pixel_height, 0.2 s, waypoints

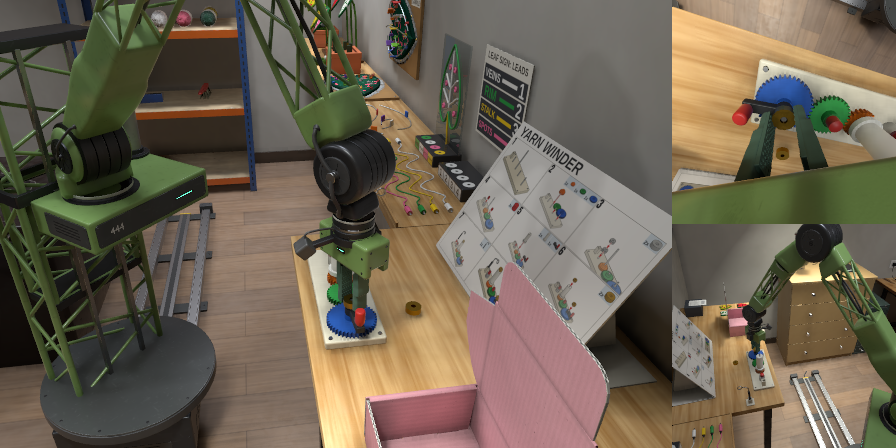R 27 528 688, 0 100 0, -63 0 78, 25. Base. Camera 580, 0 48 88, 100 0 0

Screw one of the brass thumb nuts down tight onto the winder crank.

R351303052500508500492
